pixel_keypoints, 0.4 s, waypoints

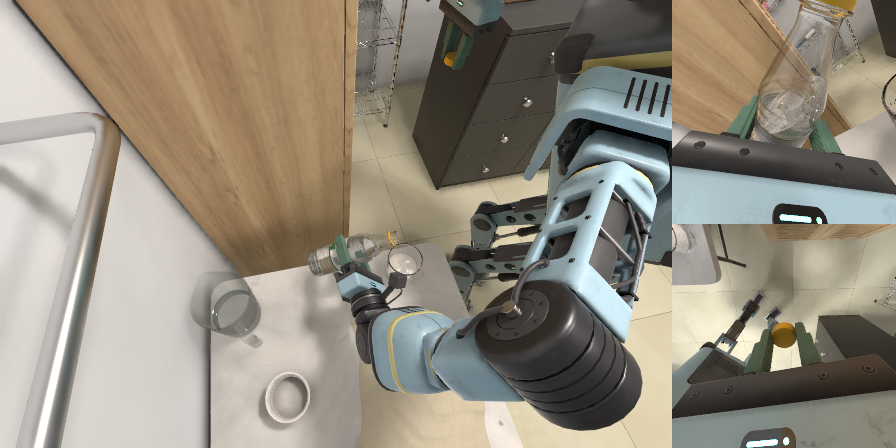R 243 -346 640, 2 49 87, -39 -80 46, 30. L 29 50 676, -24 -76 60, 60 37 71, 59. Camera 750, -2 -49 -87

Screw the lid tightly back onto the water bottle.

R636153500621259503609242497 L530576476530513476506495496
